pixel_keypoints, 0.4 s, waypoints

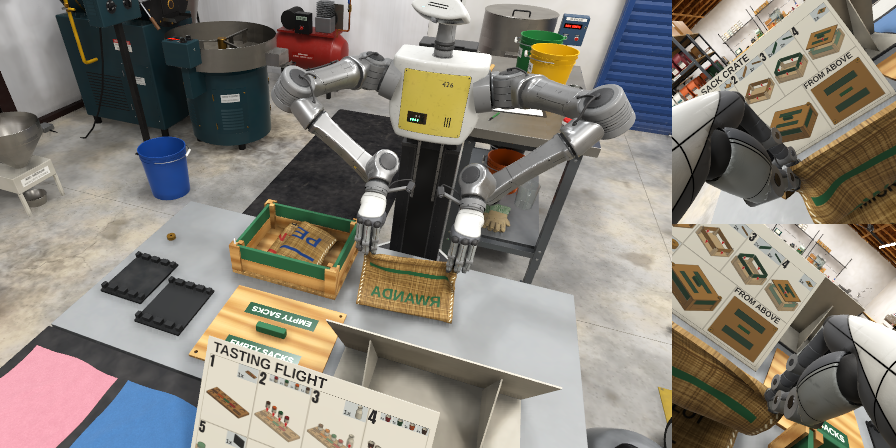R 92 67 1183, -11 93 34, -27 30 -91, 0, tips 18 45 134, 25 50 135, 7 55 137, -12 51 132. L 300 108 1133, -11 93 34, 27 -30 92, 0, tips 17 -44 134, 26 -57 136, 6 -52 136, -12 -52 132. Base. Camera 918, 2 -80 -60

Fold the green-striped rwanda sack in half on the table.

R542472546536532539534535539t506545472i492476485m498482490r500501500 L625493549615555542615559542t507454472i492529484m499515491 B500500500
